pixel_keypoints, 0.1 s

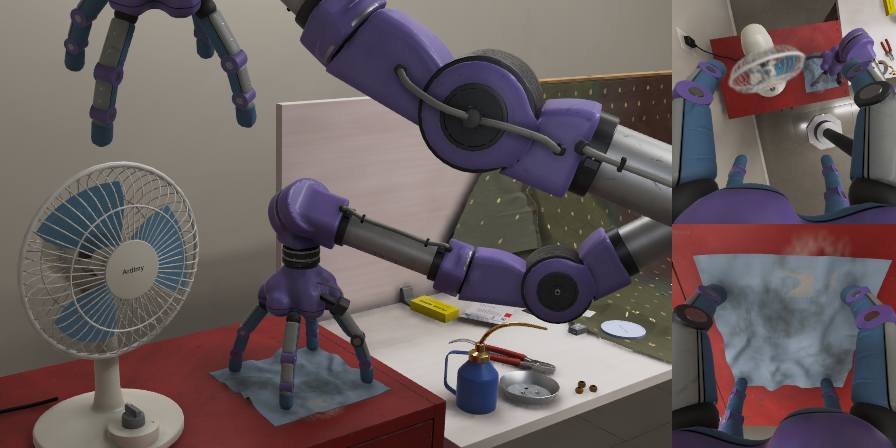R -58 236 1419, -2 96 28, -99 -6 14, 195, tips 0 -109 179, 108 0 179, 0 109 179, -108 0 179. L -200 -157 979, -11 77 63, 37 -55 75, 195, tips 0 110 179, 110 0 179, 0 -110 179, -110 0 179. Camera 786, 2 -96 -27

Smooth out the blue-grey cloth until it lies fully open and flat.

R464593496529704496400688496t500499500i500500500m500500500r500500500 L321145500
